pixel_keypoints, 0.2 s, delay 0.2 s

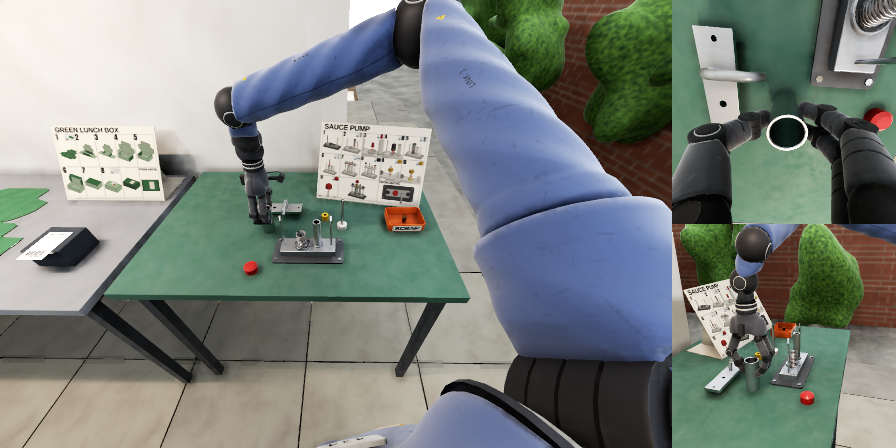R -240 -34 830, 0 74 67, -1 67 -74, 33, tips 0 -28 175, 15 28 177, -15 28 177. Camera 608, 0 -74 -67

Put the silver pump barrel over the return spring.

R421415431430459433428469443t500526490i500479493m500478493
